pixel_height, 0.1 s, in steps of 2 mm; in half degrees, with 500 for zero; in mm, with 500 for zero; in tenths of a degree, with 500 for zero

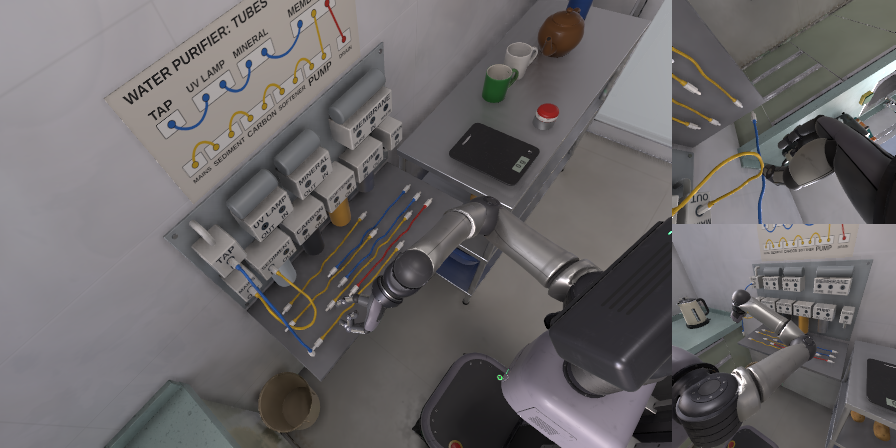R -101 768 244, -92 34 18, 9 63 -77, 16, tips 13 19 104, 13 60 105, 6 36 62, -8 34 56. Base. Camera 1786, -13 85 51, 99 15 0

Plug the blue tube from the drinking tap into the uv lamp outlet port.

R341321494480512491501t500500500i500500500m499500500r500500500 B500500500
